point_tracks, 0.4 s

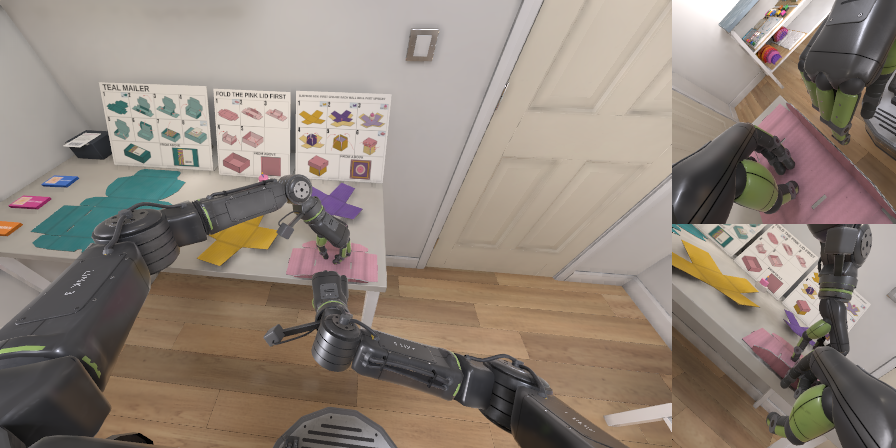R -33 174 613, -5 42 90, -10 -90 42, 20, tips 15 23 125, 15 73 126, 6 44 74, -10 40 66, -21 39 60. L -13 89 686, -8 67 73, -96 -24 12, 13, tips 15 -32 125, 23 -60 125, 6 -61 125, -10 -40 66, -21 -39 60. Base. Head 6 46. Camera 1372, 0 -69 -72
0: (321.1, 284.2, 0.504)
1: (321.9, 302.7, 0.605)
2: (320.8, 286.0, 0.621)
3: (0.015, 0.023, 0.125)
4: (0.015, 0.073, 0.126)
5: (0.006, 0.044, 0.074)
6: (-0.010, 0.040, 0.066)
7: (-0.021, 0.039, 0.060)
10: (333.6, 226.6, 0.598)
11: (324.6, 254.2, 0.688)
12: (336.3, 257.4, 0.684)
13: (0.015, -0.032, 0.125)
14: (0.023, -0.060, 0.125)
15: (0.006, -0.061, 0.125)
16: (-0.010, -0.040, 0.066)
17: (-0.021, -0.039, 0.060)
base: (0.000, 0.000, 0.000)
head: (0.103, 0.803)

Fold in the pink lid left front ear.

0: (292.0, 279.7, 0.510)
1: (298.8, 297.2, 0.612)
2: (299.3, 285.9, 0.624)
3: (0.016, 0.033, 0.122)
4: (0.016, 0.059, 0.123)
5: (0.006, 0.044, 0.072)
6: (-0.010, 0.040, 0.064)
7: (-0.021, 0.039, 0.058)
10: (332.8, 228.9, 0.603)
11: (322.4, 255.8, 0.694)
12: (336.5, 259.7, 0.689)
13: (0.015, -0.033, 0.125)
14: (0.025, -0.072, 0.128)
15: (0.006, -0.064, 0.126)
16: (-0.010, -0.040, 0.065)
base: (0.000, 0.000, -0.001)
